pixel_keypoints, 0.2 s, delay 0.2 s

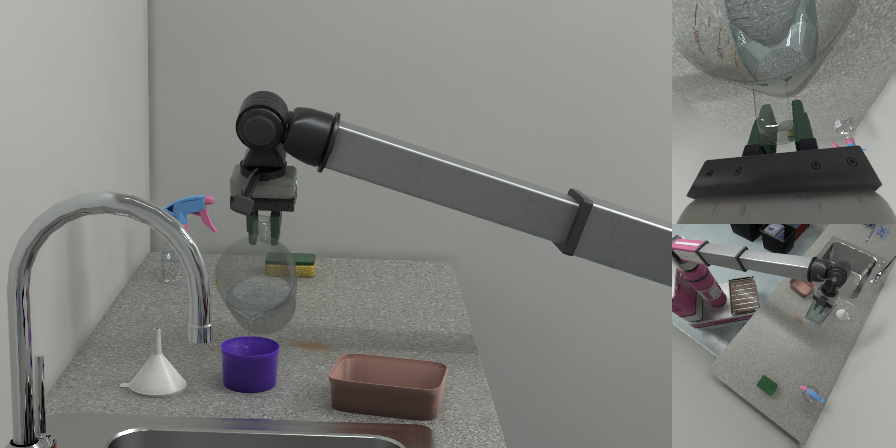R -109 13 1706, -1 89 46, -100 -4 5, 22. Camera 601, 3 -97 -23

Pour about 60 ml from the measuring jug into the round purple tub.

R427402500435510500422510499
